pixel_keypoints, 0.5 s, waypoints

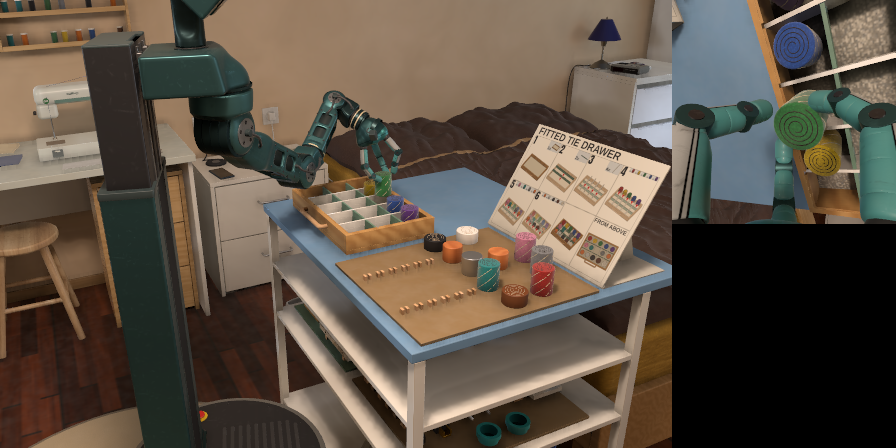R 144 -145 1847, 40 90 18, -81 25 53, 42, tips 0 -20 148, 29 17 152, -29 17 152. Base. Camera 724, -3 -92 -39

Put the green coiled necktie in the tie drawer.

R534385509557439511543446506t500500500i482490493m518489493 B500500500
